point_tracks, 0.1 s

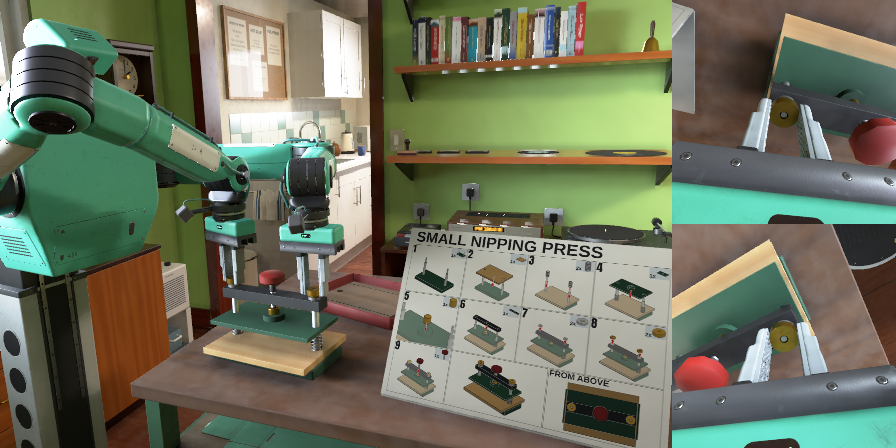R -209 106 1100, 4 98 20, -72 -11 69, 27. L -40 120 1012, 4 98 21, -92 -5 39, 27. Base. Camera 483, -3 -98 -21
0: (228.2, 217.4, 1.076)
1: (239.6, 277.3, 1.084)
2: (226.0, 273.1, 1.116)
10: (310.3, 224.5, 0.986)
11: (302.2, 285.8, 1.021)
12: (325.0, 288.1, 1.003)
base: (0.000, 0.000, 0.000)

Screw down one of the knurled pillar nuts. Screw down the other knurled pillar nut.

0: (227.9, 216.8, 1.075)
1: (233.8, 277.4, 1.080)
2: (231.5, 271.9, 1.119)
10: (310.3, 224.4, 0.986)
11: (307.0, 284.1, 1.028)
12: (320.0, 289.5, 0.996)
